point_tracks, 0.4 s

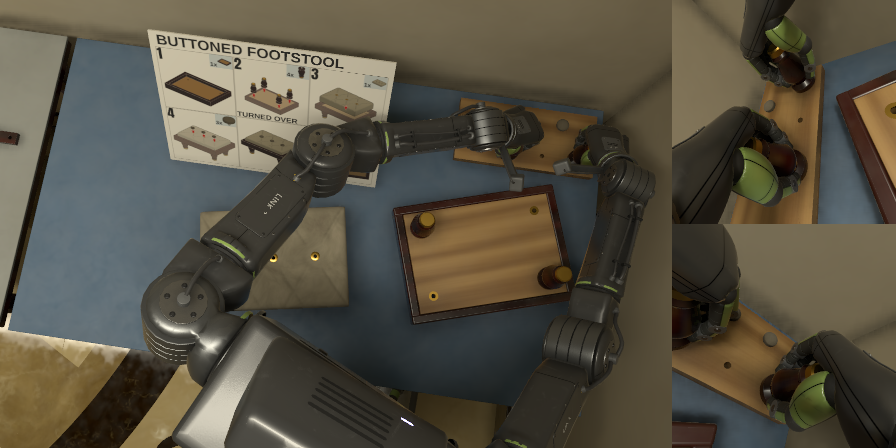R 482 -132 1233, 1 19 98, 18 -97 19, 29, tips 16 26 124, 21 68 125, 3 71 125, -12 65 122, -27 66 110. L 348 -149 1239, -1 18 98, -92 39 -8, 26, tips 15 -27 124, 22 -67 125, 4 -69 125, -12 -62 122, -27 -64 109. Base. Camera 1236, 0 -18 -98
0: (604.7, 135.9, 1.115)
1: (578.2, 167.5, 1.229)
2: (580.7, 144.2, 1.238)
3: (0.016, 0.026, 0.124)
4: (0.021, 0.068, 0.125)
5: (0.003, 0.071, 0.125)
6: (-0.012, 0.065, 0.122)
7: (-0.027, 0.066, 0.110)
10: (529.5, 127.6, 1.121)
11: (500.0, 152.1, 1.237)
12: (520.9, 143.3, 1.241)
13: (0.015, -0.027, 0.124)
14: (0.022, -0.067, 0.125)
15: (0.004, -0.069, 0.125)
16: (-0.012, -0.062, 0.122)
17: (-0.027, -0.064, 0.109)
base: (0.000, 0.000, 0.000)

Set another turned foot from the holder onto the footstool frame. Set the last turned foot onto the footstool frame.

0: (611.0, 131.0, 1.087)
1: (583.6, 160.2, 1.201)
2: (585.4, 143.5, 1.208)
3: (0.017, 0.044, 0.119)
4: (0.020, 0.056, 0.122)
5: (0.004, 0.063, 0.123)
7: (-0.027, 0.067, 0.110)
10: (534.3, 125.9, 1.077)
11: (506.8, 149.5, 1.194)
12: (521.3, 143.4, 1.196)
13: (0.016, -0.046, 0.118)
14: (0.021, -0.055, 0.121)
15: (0.004, -0.060, 0.123)
